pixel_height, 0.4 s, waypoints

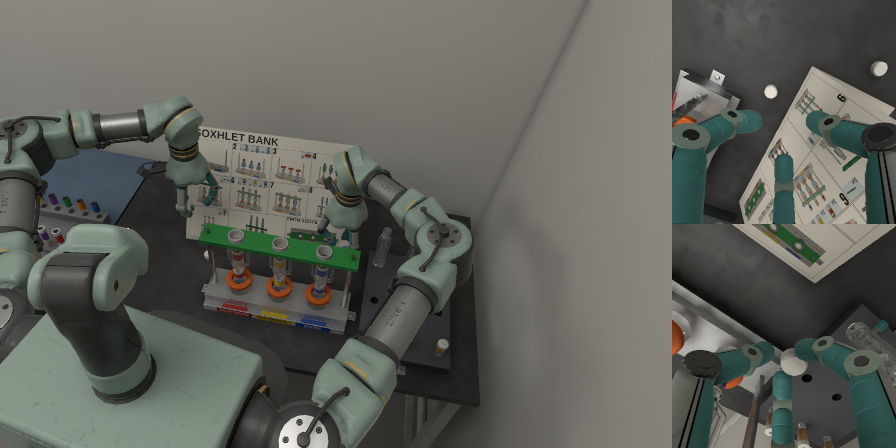R 100 863 724, 0 100 1, 100 0 -2, 22, tips 0 -18 145, 18 9 146, -18 9 146. L -254 828 785, 0 100 -1, -78 1 63, 44, tips 0 30 146, 26 -15 146, -26 -15 147. Base. Camera 1008, 8 74 67, 99 -10 0

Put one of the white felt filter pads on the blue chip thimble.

R336221234499540501486t500500499i496499498m504499498 L192202179500500500499t500500501i499501500m501500499 B500500500
